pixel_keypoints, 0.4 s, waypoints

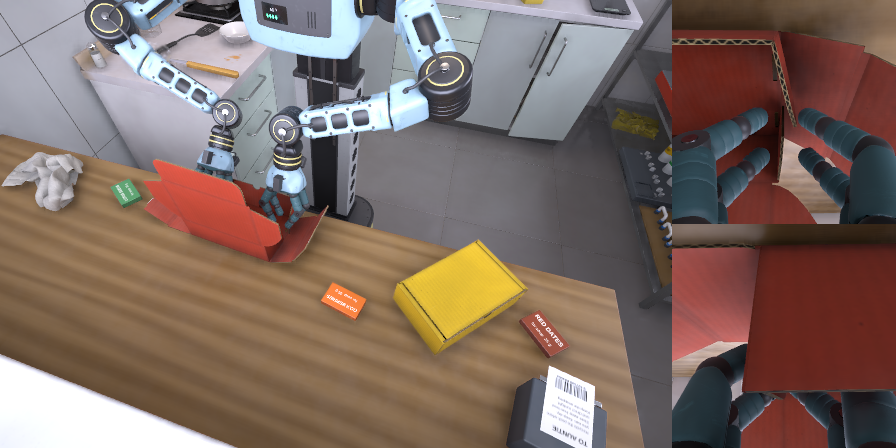R -326 -60 904, -27 96 13, 93 29 -22, 0, tips 18 -6 131, 19 10 131, -19 6 131, -19 -5 129. L -122 -17 839, -13 82 55, 93 29 -22, 22, tips 19 18 131, 19 -20 131, -19 -20 131, -19 20 131. Base. Camera 730, 1 -62 -79

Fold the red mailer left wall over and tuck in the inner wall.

R383397502368463504376467502t500502499i501497499m500500500r500498502 L456414544453491509442485505t500492500i500507500m500508500r500492500 B500500500
